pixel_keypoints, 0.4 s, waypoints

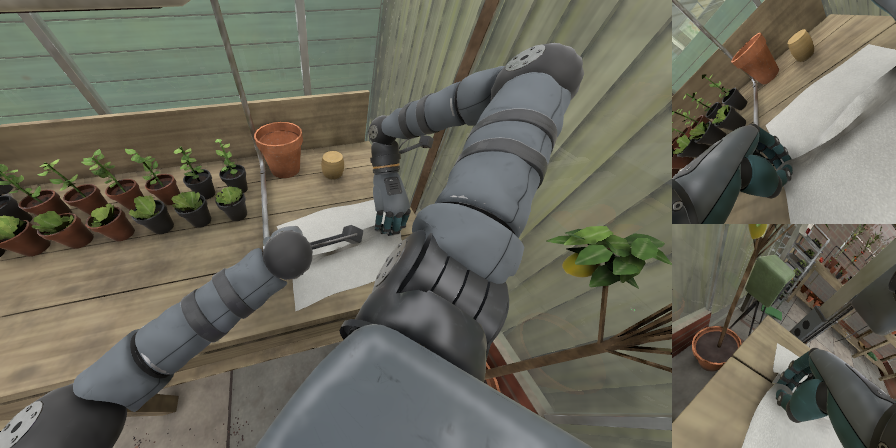R 139 2 568, 0 64 77, 22 75 -62, 0, tips 15 45 121, 20 58 124, 4 59 123, -12 56 122, -27 58 109. L -85 85 507, 0 64 77, 35 72 -60, 0, tips 17 -45 121, 21 -60 124, 4 -57 123, -12 -56 122, -28 -58 109. Camera 467, 0 -64 -77

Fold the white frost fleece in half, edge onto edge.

R575416366561480382565489377t502509496i500492498m500498499l500500500 L444469352457542369455530374t500491496i500508497m500501499r500501500l500501500
